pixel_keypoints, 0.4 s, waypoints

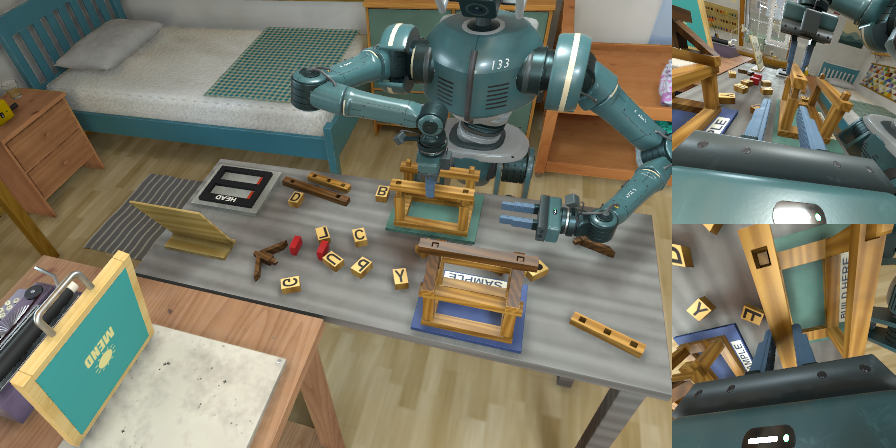R 242 -90 1248, 12 70 71, 32 -70 64, 24. L 410 -27 1191, -94 -15 31, 33 -70 64, 37. Base. Camera 1001, -12 -70 -70

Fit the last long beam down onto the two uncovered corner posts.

R593403518592462523594454511 L721494500 B500500500
